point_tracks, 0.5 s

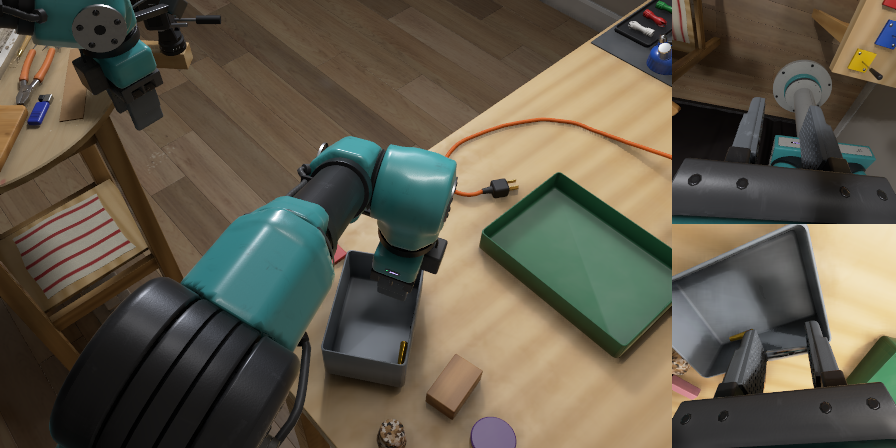R 83 66 840, -1 54 84, 38 -77 51, 40. L -256 -151 820, 6 60 79, 68 56 -47, 36. Camera 810, -6 -60 -79
0: (408.0, 223.8, 0.739)
1: (390.2, 291.8, 0.825)
2: (405.2, 255.0, 0.855)
10: (104.3, 26.7, 0.725)
11: (148.1, 116.3, 0.807)
12: (125.0, 95.8, 0.833)

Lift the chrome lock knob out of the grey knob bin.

0: (424.5, 223.3, 0.710)
1: (384.8, 274.5, 0.808)
2: (409.6, 246.7, 0.829)
10: (104.4, 26.7, 0.725)
11: (146.9, 115.2, 0.808)
12: (126.3, 96.9, 0.832)
